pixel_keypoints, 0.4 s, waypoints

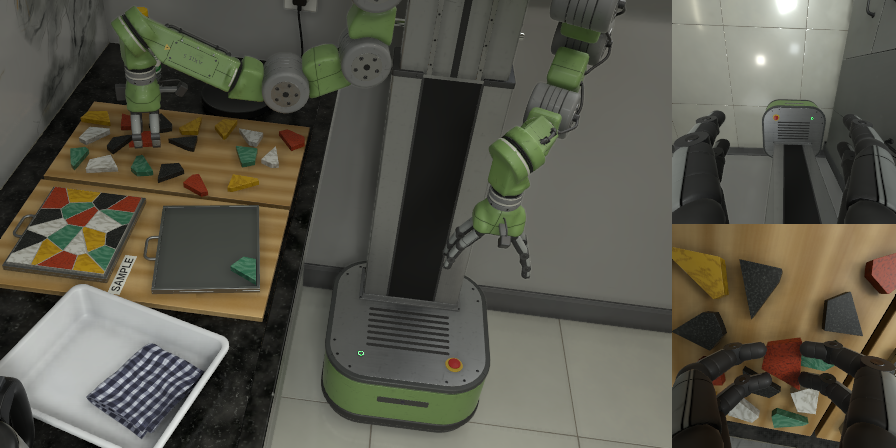R -404 -183 1566, -8 75 66, 20 66 -72, 32, tips 19 -24 130, 18 24 131, -18 23 130, -18 -22 131. L 288 71 1390, -7 75 66, -99 -12 3, 126, tips 18 74 147, 18 -74 147, -18 -74 147, -18 74 147. Base. Camera 978, 7 -75 -66

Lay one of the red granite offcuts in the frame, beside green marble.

R322342450328408449328424455t500502500i500494498m500495498r500505498 L662484500610548500686562500 B500500500
